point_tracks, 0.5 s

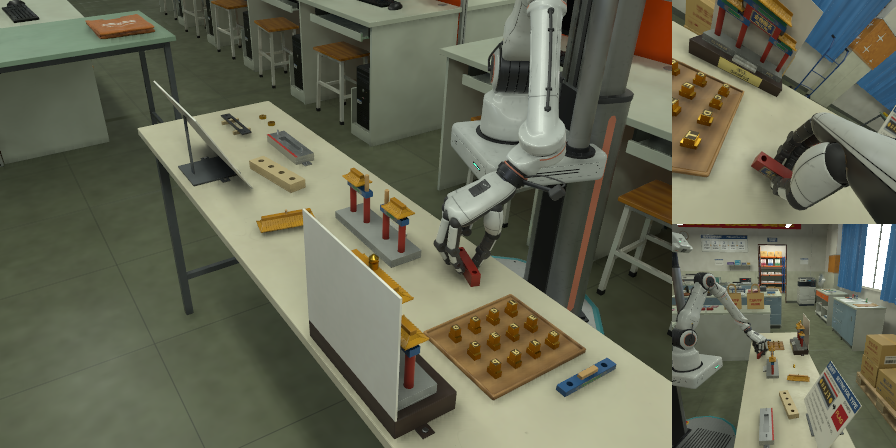R 276 79 1311, -1 86 52, -98 9 -15, 15, tips 22 47 176, 34 83 178, 9 83 177, -14 57 89, -30 57 80. Base. Camera 781, -2 -86 -52
0: (472.4, 211.3, 1.249)
1: (473.5, 259.6, 1.314)
2: (457.6, 261.2, 1.308)
3: (0.022, 0.047, 0.176)
4: (0.034, 0.083, 0.178)
5: (0.009, 0.083, 0.177)
6: (-0.014, 0.057, 0.089)
7: (-0.030, 0.057, 0.080)
base: (0.000, 0.000, 0.000)

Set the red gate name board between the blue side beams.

0: (473.5, 200.6, 1.236)
1: (471.2, 250.3, 1.300)
2: (462.0, 251.2, 1.296)
3: (0.023, 0.060, 0.172)
4: (0.033, 0.076, 0.175)
5: (0.009, 0.076, 0.175)
6: (-0.014, 0.059, 0.082)
7: (-0.030, 0.058, 0.074)
